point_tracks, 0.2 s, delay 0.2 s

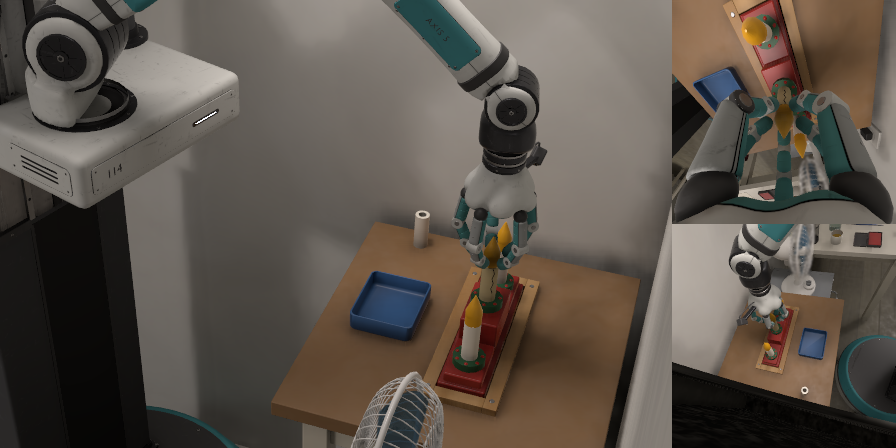R 226 40 1615, -2 82 58, -6 58 -81, 31, tips 0 -23 147, 23 -7 146, 14 19 147, -13 19 147, -22 -7 146. Camera 1125, 2 -82 -58
0: (500.4, 180.8, 1.545)
1: (490.6, 240.1, 1.635)
2: (492.4, 261.1, 1.594)
3: (0.000, -0.023, 0.147)
4: (0.023, -0.007, 0.146)
5: (0.014, 0.019, 0.147)
6: (-0.013, 0.019, 0.147)
7: (-0.022, -0.007, 0.146)

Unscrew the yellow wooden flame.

0: (500.5, 180.4, 1.546)
1: (504.0, 244.2, 1.628)
2: (479.0, 256.5, 1.602)
3: (0.000, -0.023, 0.146)
4: (0.022, -0.007, 0.146)
6: (-0.013, 0.018, 0.147)
